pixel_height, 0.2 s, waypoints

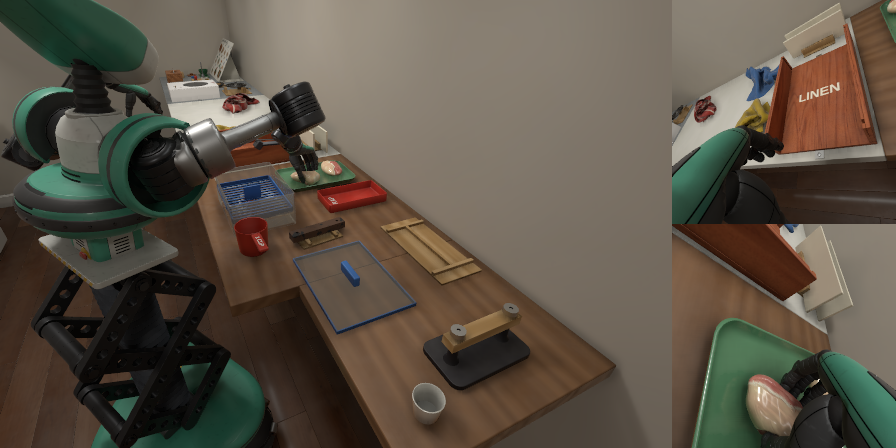R -109 538 1184, 26 97 -2, 11 -1 99, 41, tips 16 16 124, 21 72 125, 4 73 125, -13 70 122, -28 69 109. L -649 358 1244, 0 100 0, -58 0 -81, 96, tips 15 12 123, 21 -106 124, 4 -106 125, -13 -107 122, -28 -104 102. Base. Camera 560, 0 53 85, 100 0 0

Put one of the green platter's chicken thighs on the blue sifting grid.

R303170043500500500485t500512498i500495499m500496499r500497499l500501500 L144118202 B500500500
